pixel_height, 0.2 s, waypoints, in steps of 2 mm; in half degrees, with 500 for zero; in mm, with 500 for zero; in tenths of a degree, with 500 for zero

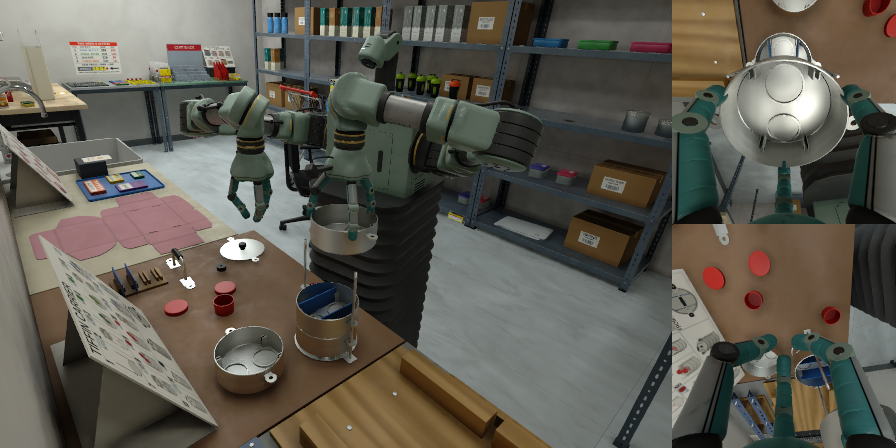R -177 388 849, 0 100 0, 100 0 -5, 20, tips 0 -18 147, 15 9 147, -15 9 146. L 31 346 753, -1 100 -1, -94 0 34, 135, tips 0 76 148, 65 -38 148, -65 -37 148. Base. Camera 1499, 2 43 90, 100 -4 0

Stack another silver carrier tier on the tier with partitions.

R253212555500500500501t500499500i500500500m500500500 L351231556501500499485t500485503i478512504m521512504 B500500500
